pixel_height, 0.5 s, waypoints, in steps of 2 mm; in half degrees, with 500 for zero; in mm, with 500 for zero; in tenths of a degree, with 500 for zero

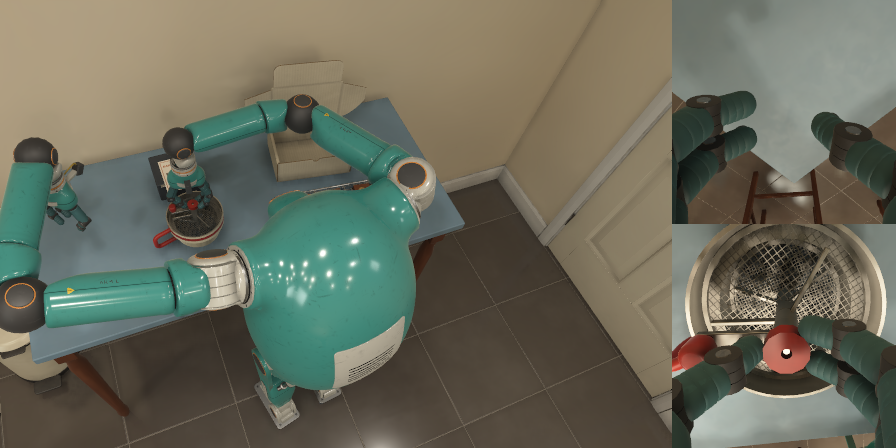R -257 1180 797, 0 100 0, 96 0 30, 21, tips 0 -20 146, 12 16 147, -12 20 147. L -493 1074 655, -2 100 1, 89 3 -45, 32, tips 0 25 146, 12 -24 147, -12 -24 147. Base. Camera 2129, 9 84 54, 99 -11 0

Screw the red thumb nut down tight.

R191202473500614499482t500510497i500494498m500493498 L071220527t500500500i500500500m500500500 B500500500
